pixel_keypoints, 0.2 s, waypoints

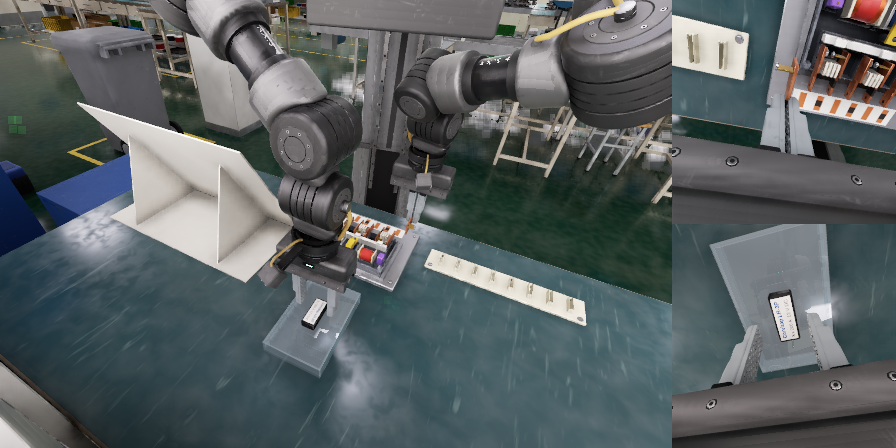R -32 127 539, -4 78 62, -90 -29 31, 46. L 164 -18 693, -3 78 63, -88 -32 35, 2. Base. Camera 502, 3 -78 -62

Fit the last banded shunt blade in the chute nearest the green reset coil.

R480533499498623499462602500 L559400527548474521555477525 B500500500
